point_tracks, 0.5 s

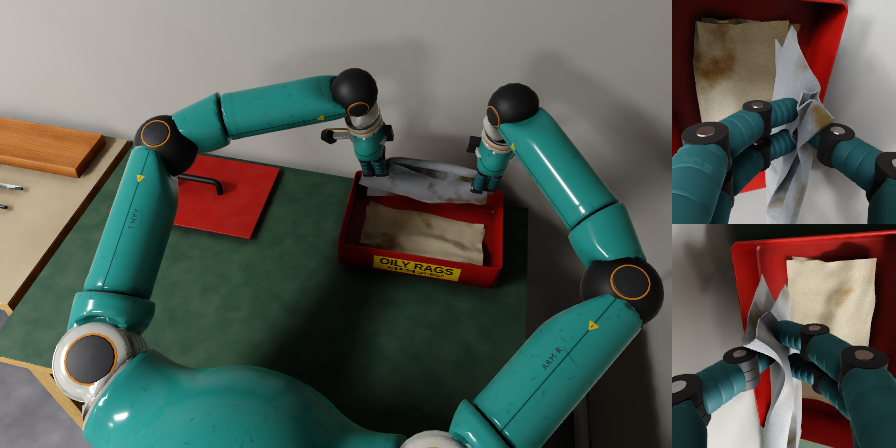R 272 -83 1042, 5 37 93, -20 91 -36, 0, tips 0 -12 145, 12 1 148, -12 7 145. L 83 -110 1068, 23 39 89, 12 -92 37, 0, tips 0 18 145, 12 2 145, -12 2 145. Base. Camera 924, 1 -66 -75
0: (495.2, 146.0, 0.931)
1: (482.0, 173.7, 1.045)
2: (480.9, 183.2, 1.038)
3: (0.000, -0.012, 0.145)
4: (0.012, 0.001, 0.148)
5: (-0.012, 0.007, 0.145)
10: (367.1, 131.5, 0.961)
11: (379.2, 160.8, 1.072)
12: (378.2, 170.1, 1.064)
13: (0.000, 0.018, 0.145)
14: (0.012, 0.002, 0.145)
15: (-0.012, 0.002, 0.145)
base: (0.000, 0.000, 0.000)

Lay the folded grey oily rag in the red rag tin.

0: (490.6, 148.0, 1.013)
1: (479.3, 171.7, 1.128)
2: (478.2, 180.7, 1.122)
3: (0.000, -0.008, 0.143)
4: (0.012, -0.006, 0.144)
5: (-0.012, 0.006, 0.144)
10: (372.8, 134.1, 1.043)
11: (384.0, 159.2, 1.154)
12: (383.2, 168.0, 1.147)
13: (0.000, 0.014, 0.143)
14: (0.012, 0.006, 0.144)
15: (-0.012, 0.006, 0.143)
